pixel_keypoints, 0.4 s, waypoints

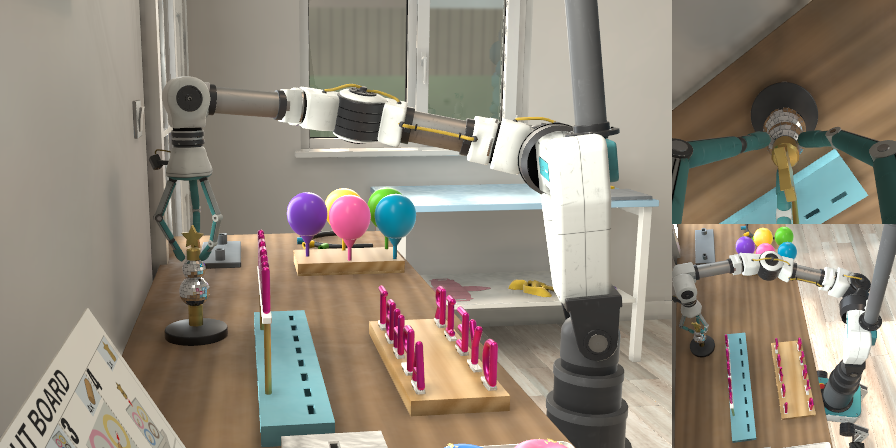R -270 56 1481, 1 98 19, 86 -10 50, 31, tips 0 -22 199, 19 11 199, -19 11 199. Base. Camera 493, 0 -98 -19

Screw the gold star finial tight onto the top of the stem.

R354449500356547494358538506t500500500i500498500m501499500 B500500500
